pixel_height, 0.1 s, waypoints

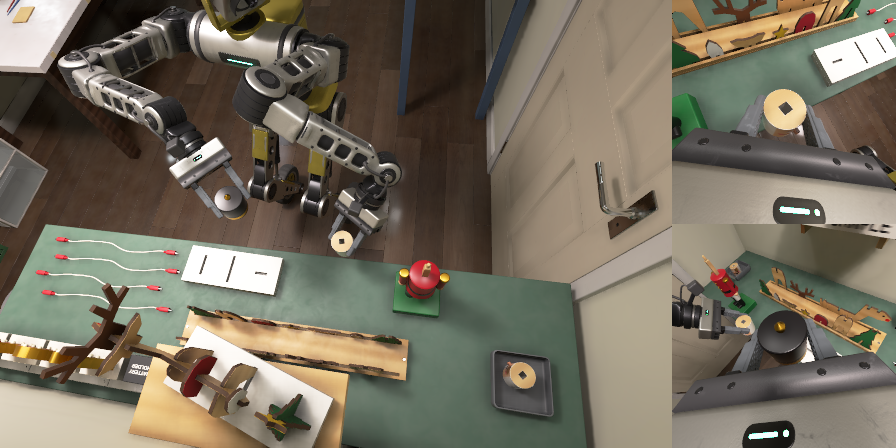R -278 648 351, 51 55 -66, -79 0 -62, 56. L -66 818 323, -50 71 -50, -71 0 71, 50. Base. Camera 941, -9 91 41, 100 10 0

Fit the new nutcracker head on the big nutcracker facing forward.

R231202293499499500486 L342242123500499500485 B523502565
